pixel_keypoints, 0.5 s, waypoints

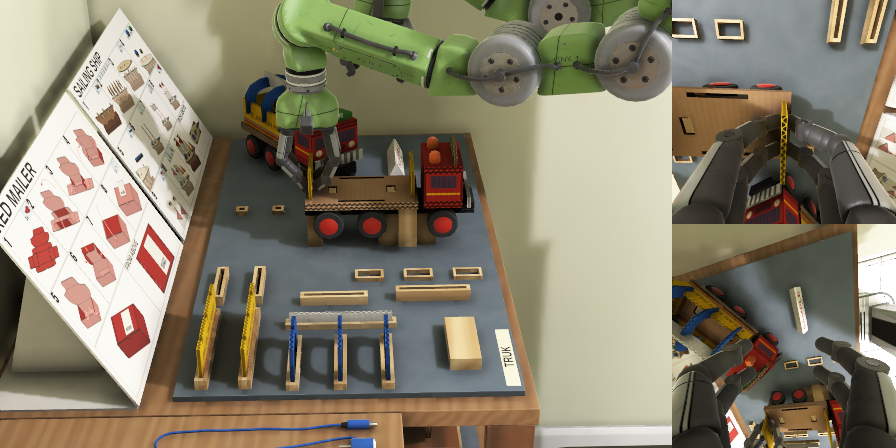R 71 -265 1900, -6 89 46, 97 15 -17, 70, tips 19 -43 147, 18 43 147, -18 43 146, -18 -42 147. L -39 -70 1717, 3 88 48, -100 2 2, 0, tips 18 7 146, 18 -8 146, -18 -8 147, -18 7 146. Base. Camera 833, -3 -89 -46

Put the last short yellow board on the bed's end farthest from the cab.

R545164500513261501568272500t500500500i500500500m500500500r500500500 L470325500466434500481433500t500502500i500498500m500498500r500503500 B500500500
